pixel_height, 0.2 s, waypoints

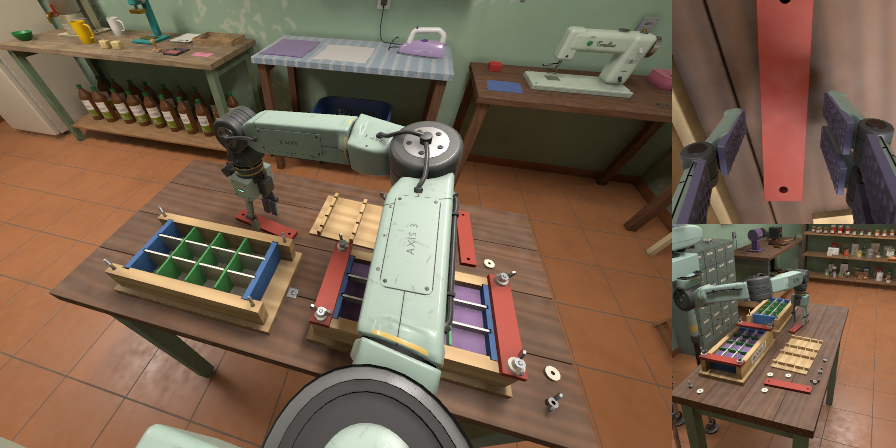R -192 504 492, 0 100 0, 46 0 89, 53. Base. Camera 547, 0 74 68, 100 0 0

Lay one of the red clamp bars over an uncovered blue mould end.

R264220025499501500501 B500500500
